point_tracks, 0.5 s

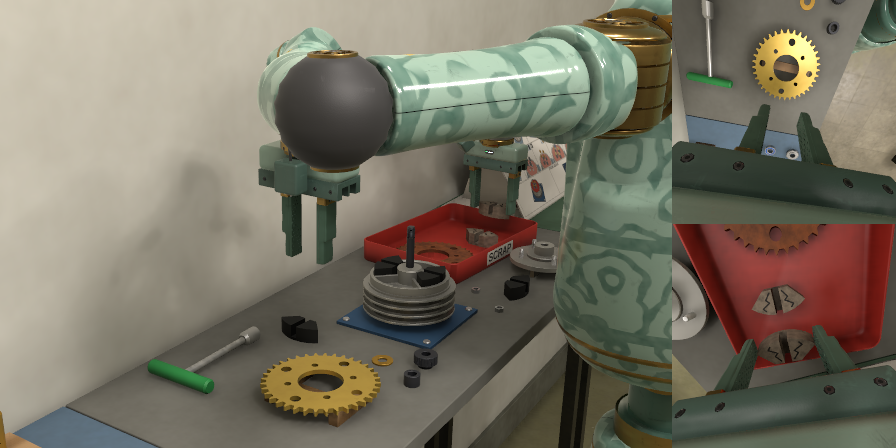R 298 -37 1652, 0 95 32, -77 -20 61, 66. L -32 29 1015, -1 95 32, 83 19 -53, 34. Base. Camera 1402, 0 -95 -32
0: (495.4, 141.7, 1.614)
1: (511.9, 207.7, 1.625)
2: (472.1, 199.1, 1.678)
10: (307.7, 147.7, 0.977)
11: (326.9, 252.4, 1.001)
12: (289.7, 243.1, 1.030)
base: (0.000, 0.000, 0.000)

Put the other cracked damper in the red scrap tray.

0: (495.3, 151.0, 1.618)
1: (510.3, 216.5, 1.631)
2: (473.5, 208.2, 1.680)
